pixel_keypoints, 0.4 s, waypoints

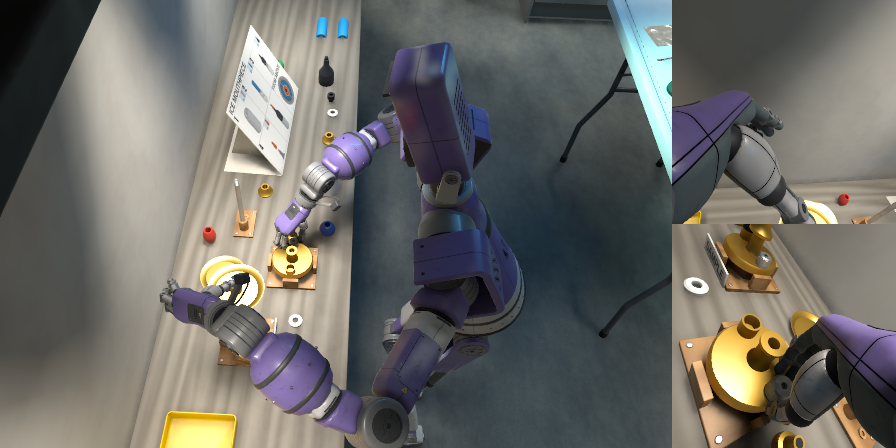R -123 51 1757, -1 59 81, -81 47 -36, 32, tips 15 23 124, 23 70 126, 7 70 125, -10 40 66. L -266 120 1206, -3 -24 97, 100 -1 3, 96, tips 15 12 123, 21 -106 124, 4 -106 125, -13 -107 122. Base. Camera 1522, 2 -59 -81

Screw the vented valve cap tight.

R454488500463520499450531501t500504500i500495500m500496500r500500500 L353622500 B500500500
